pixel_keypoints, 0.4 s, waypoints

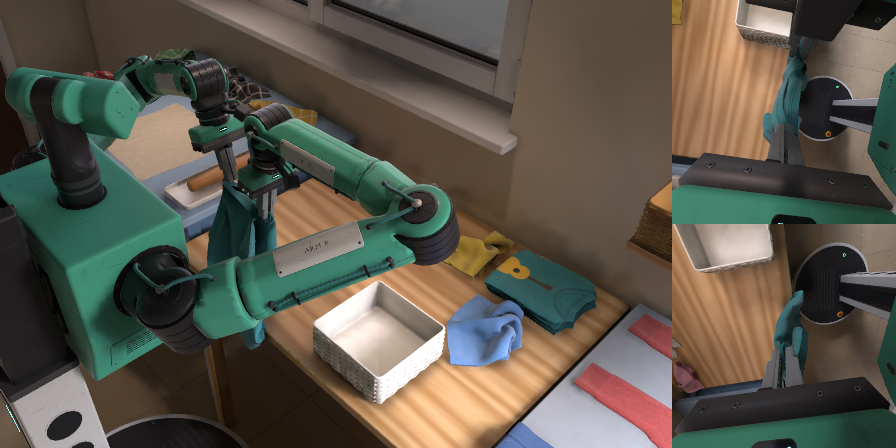R -143 -28 1336, -10 72 69, -73 42 -54, 6. L -225 -104 1396, 19 88 43, -74 42 -53, 2. Base. Camera 1114, 0 -78 -62

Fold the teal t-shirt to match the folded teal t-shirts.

R454415540455477536448483539 L404352539413433536424425538 B501500500
